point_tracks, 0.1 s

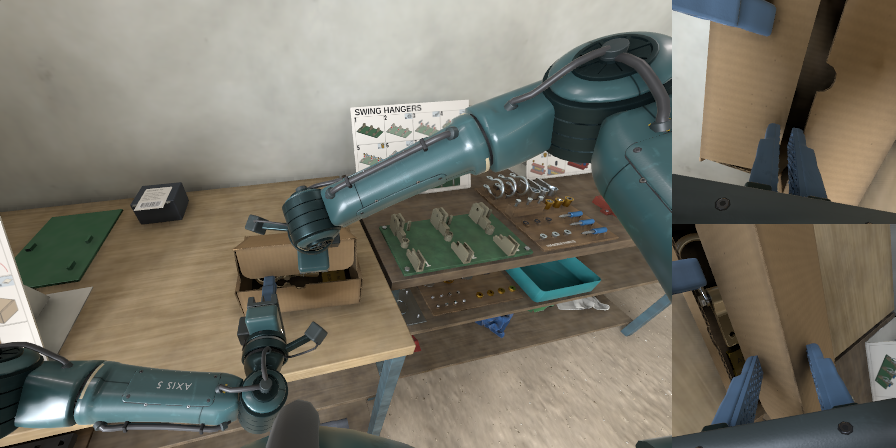R -48 48 548, -8 26 96, -10 -96 25, 42. L -129 121 545, -14 -56 81, 2 82 57, 10. Base. Camera 538, 0 -78 -63
0: (310.6, 233.5, 0.432)
1: (311.9, 262.8, 0.540)
2: (309.5, 231.9, 0.556)
10: (265.6, 340.0, 0.447)
11: (270.5, 289.8, 0.553)
12: (268.0, 279.3, 0.537)
base: (0.000, 0.000, 0.000)

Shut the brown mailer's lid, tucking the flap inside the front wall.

0: (311.5, 245.7, 0.435)
1: (312.5, 267.3, 0.547)
2: (310.3, 236.8, 0.558)
10: (265.9, 341.2, 0.450)
11: (270.9, 291.8, 0.557)
12: (268.4, 280.8, 0.540)
